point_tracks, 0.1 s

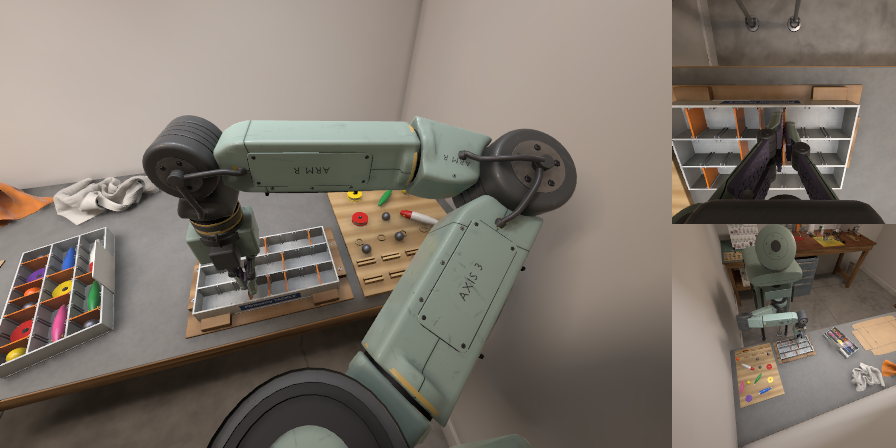R -158 100 451, 0 70 71, -97 17 -17, 2. Base. Head -14 46. Camera 1261, 0 -69 -72
0: (225.3, 233.9, 0.365)
1: (252.3, 278.0, 0.453)
2: (239.8, 280.5, 0.449)
base: (0.000, 0.000, 0.000)
head: (-0.245, 0.803)

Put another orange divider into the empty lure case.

0: (226.2, 238.9, 0.369)
1: (252.7, 281.0, 0.457)
2: (241.2, 283.4, 0.454)
head: (-0.244, 0.803)
